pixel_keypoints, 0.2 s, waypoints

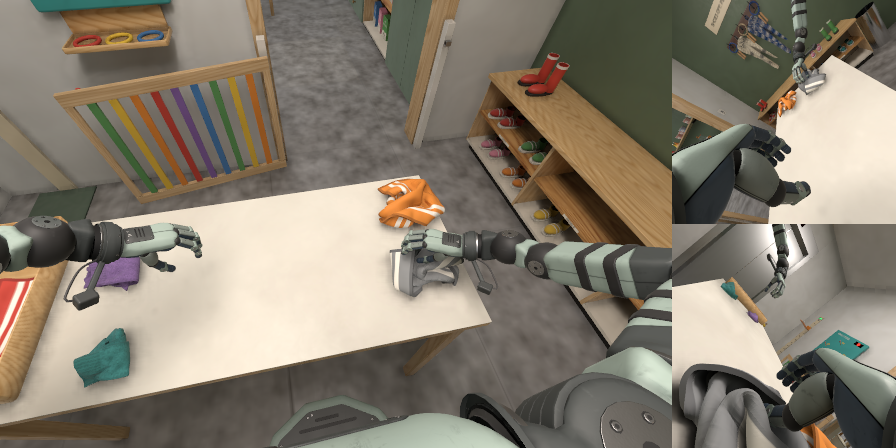R 184 75 721, -52 38 77, -81 -51 -30, 35, tips 13 15 104, 17 63 105, 4 63 105, -10 64 102. L -291 68 575, 14 49 86, -83 53 -17, 40, tips 13 -13 105, 18 -66 105, 3 -66 106, -10 -66 102. Base. Head -12 54. Camera 691, 0 -59 -81

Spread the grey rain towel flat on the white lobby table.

R613520503581552501566538504t500501500i500500500m500500500r500500500 L304507499331566498363537500t499500500i501500501m499500500 B500500500 E503501
